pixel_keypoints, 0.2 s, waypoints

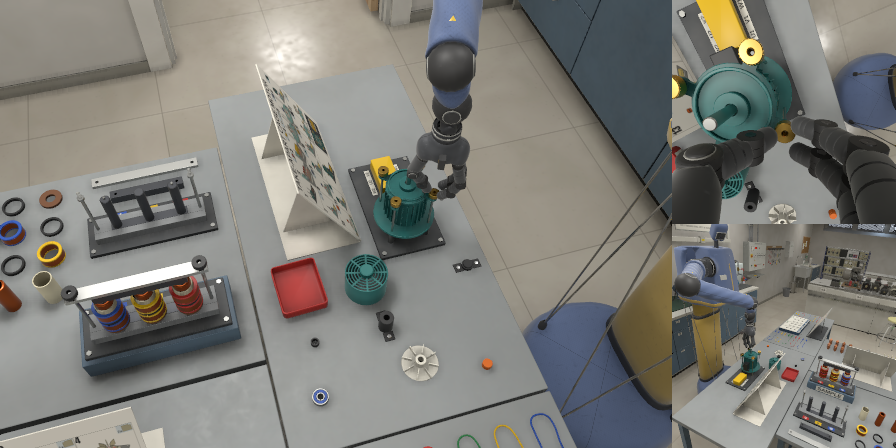R 226 -85 1445, 0 56 83, 99 13 -9, 13, tips 0 -18 177, 15 17 178, -15 17 178. Base. Camera 1357, 0 -56 -83

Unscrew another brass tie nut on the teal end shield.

R604392501589438504604448497t500500500i500500500m500500500 B500500500
